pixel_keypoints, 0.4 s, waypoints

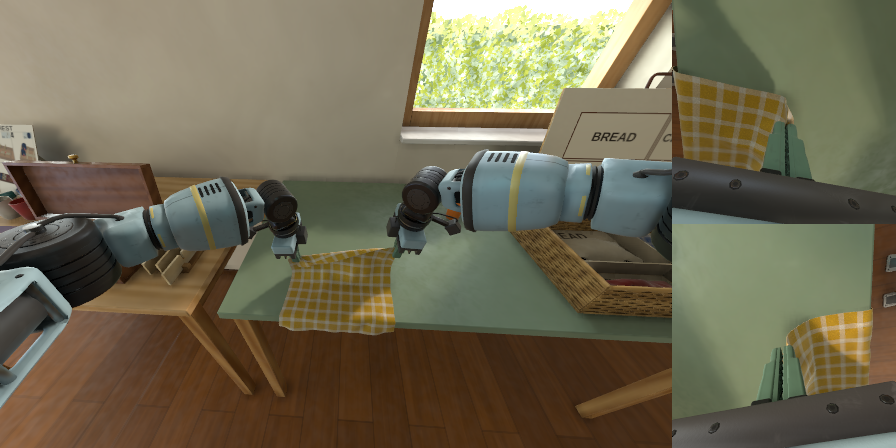R 158 72 579, -6 65 75, -5 75 -66, 2. L -112 91 623, 7 67 74, 5 -74 67, 1. Base. Head 3 39. Camera 540, 0 -78 -63

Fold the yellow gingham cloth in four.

R575518422559551445560559456 L444522433456555452456561462 B500500500
